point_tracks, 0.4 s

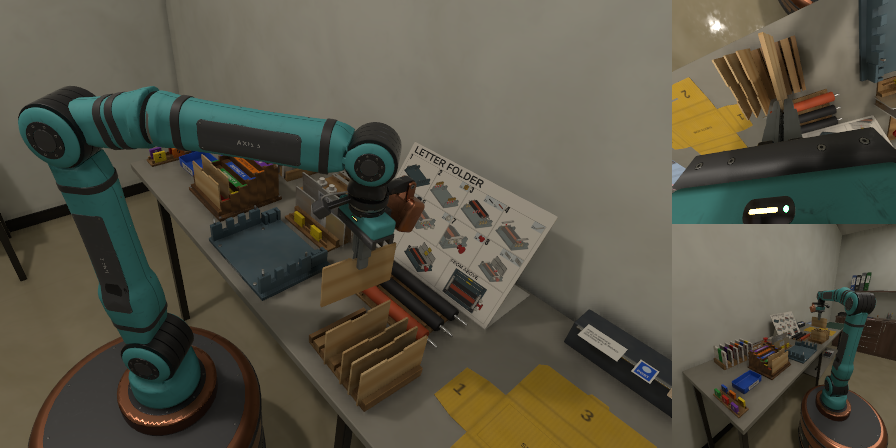R 46 69 852, -6 80 59, -52 -53 67, 3. Camera 802, 6 -80 -59
0: (365.9, 207.1, 0.781)
1: (362.8, 263.1, 0.845)
2: (356.1, 255.9, 0.860)

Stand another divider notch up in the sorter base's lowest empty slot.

0: (328.7, 174.4, 0.852)
1: (326.8, 228.0, 0.916)
2: (324.1, 222.3, 0.931)
